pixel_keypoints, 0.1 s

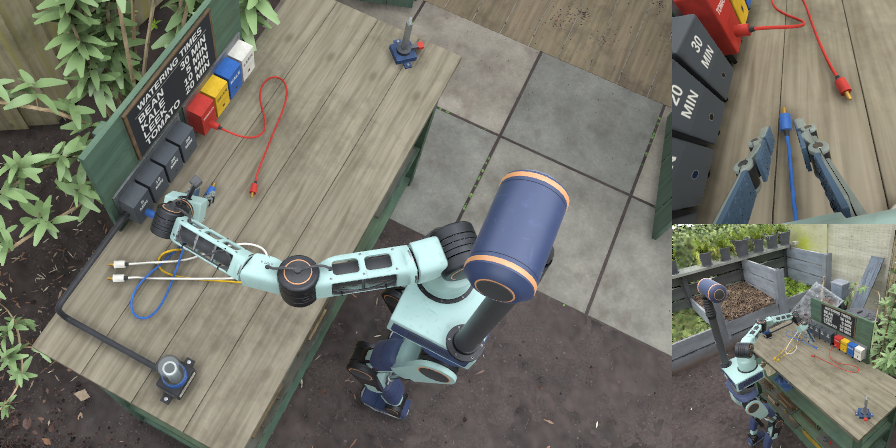R -361 -79 1902, 11 -26 96, 97 23 -5, 31. Base. Camera 1777, 6 -42 -90

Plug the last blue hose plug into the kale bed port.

R353470502358451502376458502 B500500500
